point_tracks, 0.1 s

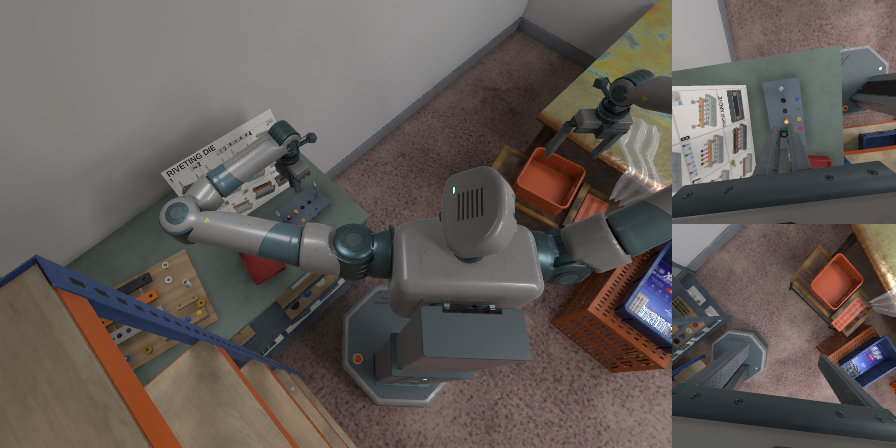R 712 -215 1111, 3 42 91, 100 2 -4, 128. L -136 -128 1239, 2 42 91, 69 65 -32, 15. Base. Camera 1253, -3 -42 -91
0: (595.4, 125.6, 1.002)
1: (545.9, 151.5, 1.114)
2: (596.2, 152.2, 1.108)
10: (289.8, 164.9, 1.130)
11: (297.8, 188.2, 1.234)
12: (291.1, 181.9, 1.245)
base: (0.000, 0.000, 0.000)

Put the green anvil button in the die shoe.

0: (595.4, 125.7, 1.002)
1: (545.9, 151.5, 1.114)
2: (596.2, 152.3, 1.108)
10: (294.6, 175.4, 1.186)
11: (300.7, 195.5, 1.291)
12: (297.0, 191.9, 1.298)
